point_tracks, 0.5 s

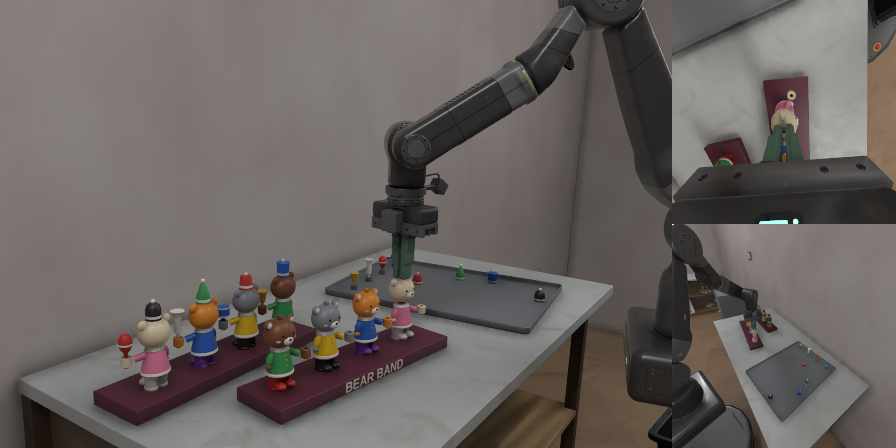R 117 83 1126, -2 98 21, 71 16 -68, 5. Base. Camera 458, 2 -98 -21
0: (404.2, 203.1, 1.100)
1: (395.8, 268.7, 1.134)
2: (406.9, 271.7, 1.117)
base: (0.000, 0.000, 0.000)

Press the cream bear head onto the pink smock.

0: (404.1, 208.1, 1.102)
1: (396.9, 273.7, 1.134)
2: (405.8, 276.2, 1.121)
